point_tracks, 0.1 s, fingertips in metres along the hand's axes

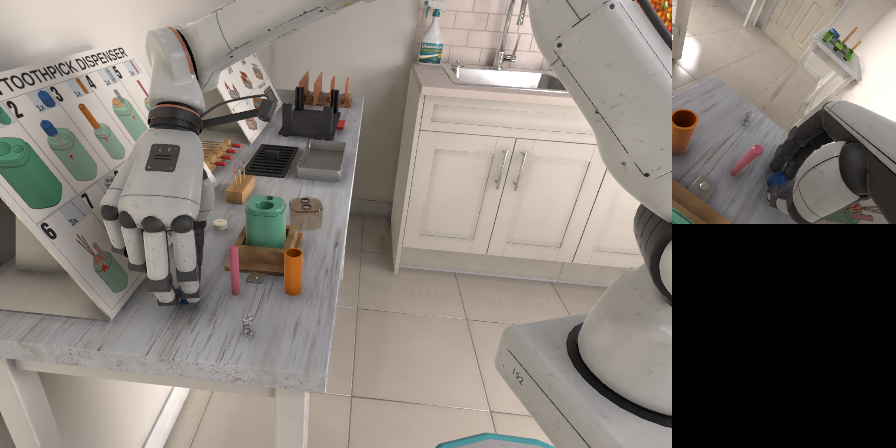R -194 77 590, -6 89 45, 1 46 -89, 16, tips 22 48 176, 33 85 178, 9 86 178, -14 57 89, -30 56 81. Camera 1208, 6 -88 -48
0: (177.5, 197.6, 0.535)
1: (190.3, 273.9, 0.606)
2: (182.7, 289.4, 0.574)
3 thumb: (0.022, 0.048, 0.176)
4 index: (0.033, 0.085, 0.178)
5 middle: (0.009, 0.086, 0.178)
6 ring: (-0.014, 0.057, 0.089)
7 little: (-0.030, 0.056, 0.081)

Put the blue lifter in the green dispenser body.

0: (177.5, 197.7, 0.535)
1: (188.8, 277.1, 0.599)
2: (184.3, 286.0, 0.581)
3 thumb: (0.022, 0.057, 0.174)
4 index: (0.032, 0.079, 0.176)
5 middle: (0.009, 0.081, 0.176)
6 ring: (-0.014, 0.058, 0.085)
7 little: (-0.029, 0.057, 0.077)
